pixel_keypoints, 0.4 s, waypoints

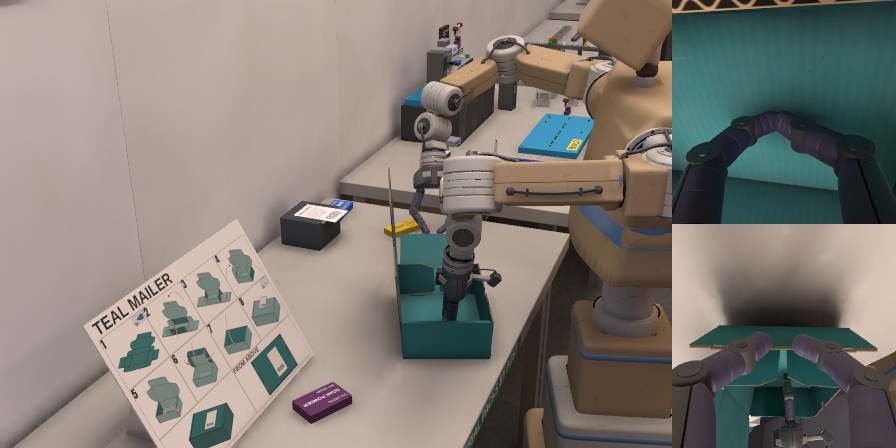R 224 12 1867, 0 99 -10, 100 0 -7, 15, tips 0 -17 146, 0 14 145. L 222 200 1635, -6 82 57, -5 56 -82, 0, tips 0 0 143, 0 -9 145. Base. Camera 1662, -3 -92 -40

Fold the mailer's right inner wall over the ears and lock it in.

R596429500586506500607506499t500495501i500507502 L616577500608652500608642500t500483489i500535478 B500500500
